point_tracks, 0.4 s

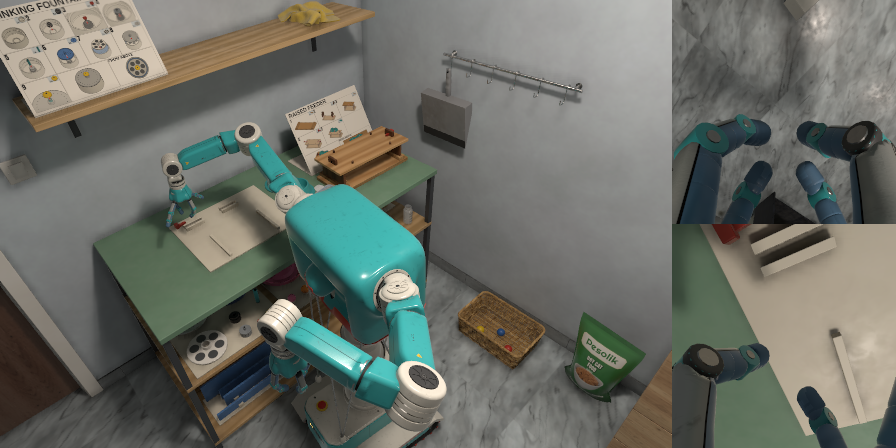R -572 -41 1741, 4 78 62, 90 25 -36, 32, tips 0 -23 123, 96 0 108, 0 23 123, -96 0 108. L -97 358 1039, 7 77 64, 79 -43 44, 29, tips 0 21 123, 21 0 123, 0 -21 123, -21 0 123. Base. Camera 1167, -7 -77 -64
0: (177.3, 186.2, 1.666)
1: (180.1, 210.6, 1.750)
2: (190.6, 213.9, 1.731)
3: (0.000, -0.023, 0.123)
4: (0.096, 0.000, 0.108)
5: (0.000, 0.023, 0.123)
6: (-0.096, 0.000, 0.108)
10: (285.4, 348.9, 0.962)
11: (301.2, 373.8, 1.049)
12: (283.6, 386.3, 1.028)
13: (0.000, 0.021, 0.123)
14: (0.021, 0.000, 0.123)
15: (0.000, -0.021, 0.123)
16: (-0.021, 0.000, 0.123)
base: (0.000, 0.000, 0.000)

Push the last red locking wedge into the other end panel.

0: (168.1, 189.3, 1.742)
1: (171.9, 212.3, 1.828)
2: (179.6, 216.9, 1.802)
3: (0.000, -0.022, 0.123)
4: (0.097, 0.000, 0.108)
10: (285.3, 349.0, 0.962)
11: (301.1, 373.8, 1.049)
12: (283.5, 386.3, 1.028)
14: (0.022, 0.000, 0.123)
16: (-0.022, 0.000, 0.123)
